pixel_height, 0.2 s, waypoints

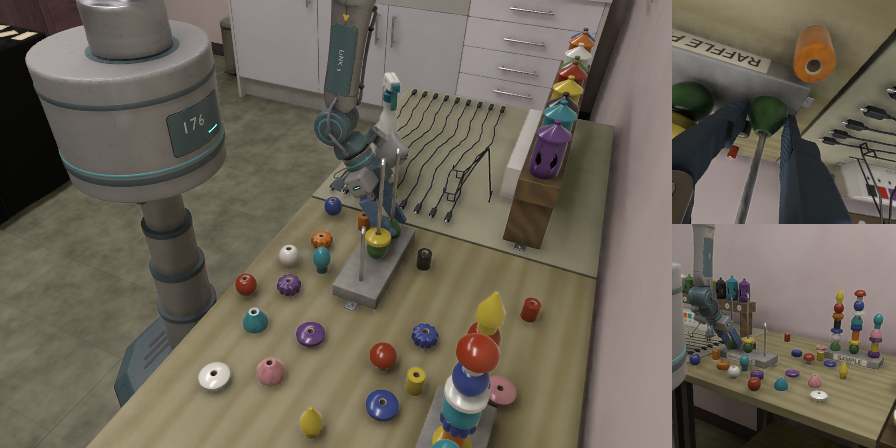R 135 679 865, 53 82 -22, 43 -3 90, 45. Base. Camera 731, 0 62 78, 100 0 0

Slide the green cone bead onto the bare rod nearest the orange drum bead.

R396218053500500500510 B500499500
